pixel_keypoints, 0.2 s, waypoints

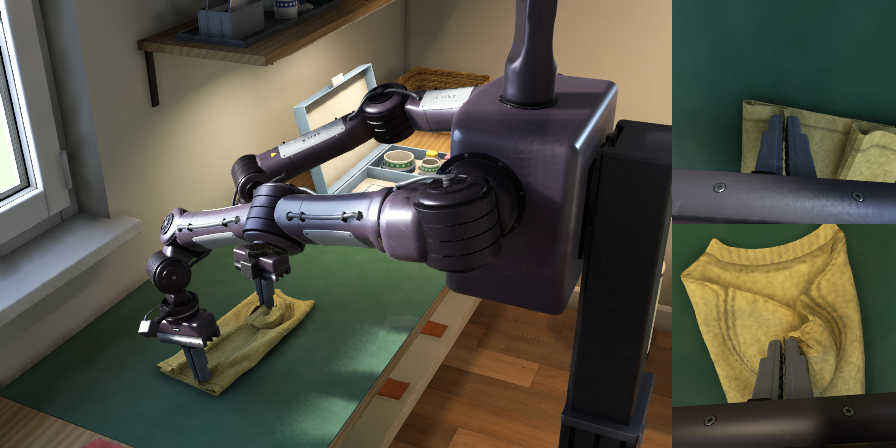R -142 160 1686, 7 90 44, 80 21 -56, 2. L -246 273 1496, 22 92 34, -83 -1 56, 2. Base. Camera 954, -2 -89 -46

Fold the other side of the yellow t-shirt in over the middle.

R423539501426614500432618502 L347636499362721499369722501 B500500500
